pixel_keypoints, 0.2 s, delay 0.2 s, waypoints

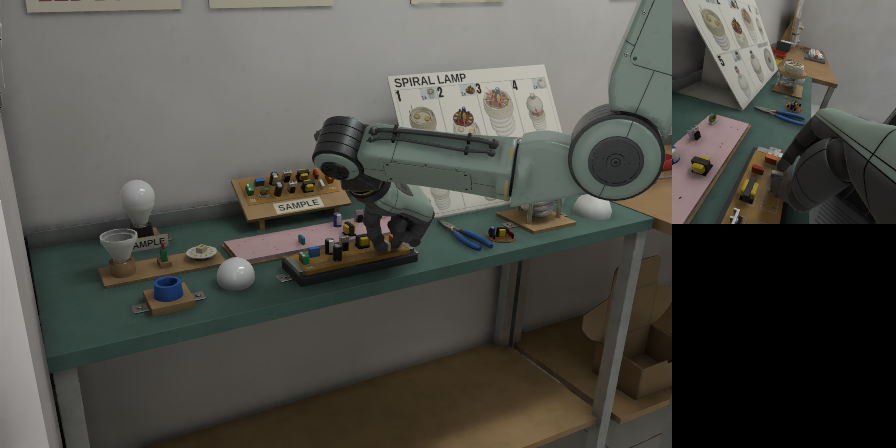R 89 29 1095, -12 72 69, 93 -15 32, 2, tips 20 42 148, 21 72 150, 9 54 76, -13 51 67. Base. Camera 472, 1 -93 -37

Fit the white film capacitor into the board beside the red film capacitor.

R566414504544500499558496502t500495501i500502500m500499509r500498509 B500500500
